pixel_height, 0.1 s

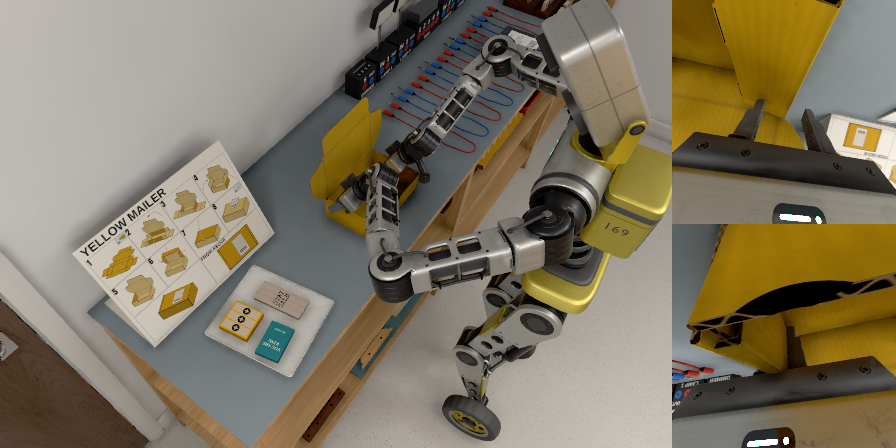R 138 1163 1069, -45 83 32, -59 0 -81, 10. L 9 1098 890, -46 82 34, -59 0 -81, 53. Base. Camera 1184, 0 80 60, 100 0 0

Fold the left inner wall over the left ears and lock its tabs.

R381171004501500502498 L339205061500499500485 B500500500
